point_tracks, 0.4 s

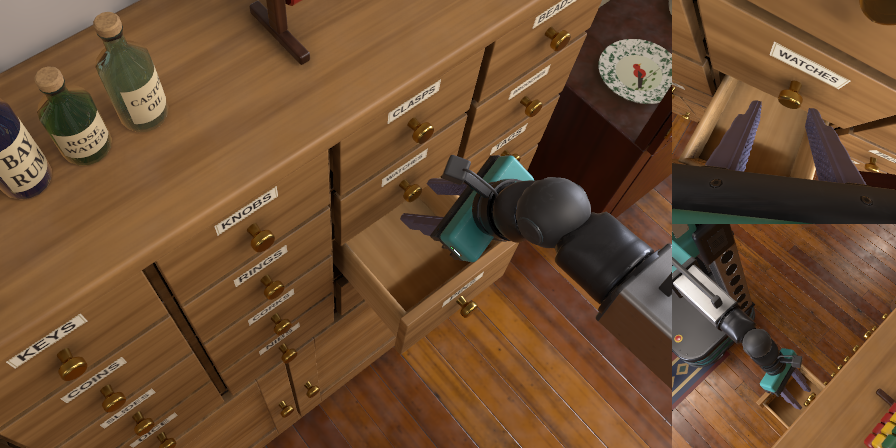R 123 -28 964, -37 -6 93, 61 -77 20, 52. Camera 1785, -1 -46 -89
0: (471.9, 206.3, 0.853)
1: (408.4, 223.0, 0.957)
2: (438.8, 183.2, 0.971)

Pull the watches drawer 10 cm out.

0: (466.7, 207.5, 0.866)
1: (408.3, 204.0, 0.970)
2: (422.1, 186.6, 0.975)
